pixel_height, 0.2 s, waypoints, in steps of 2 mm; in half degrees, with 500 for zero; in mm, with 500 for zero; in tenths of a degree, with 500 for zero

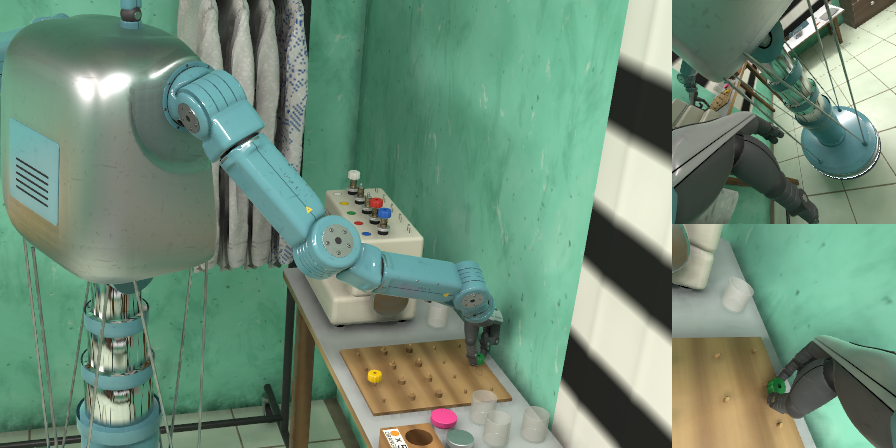R 341 967 1641, 1 100 0, 64 0 77, 10, tips 15 29 124, 16 63 125, 7 44 69. L -458 923 1982, -7 100 6, -62 -9 78, 96, tips 15 12 123, 21 -106 124, 4 -106 125. Base. Camera 1752, 3 40 92, 100 -6 0

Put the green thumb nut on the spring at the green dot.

R479347401500500500490t501510497i502490497m500500498 L103238414 B500500500
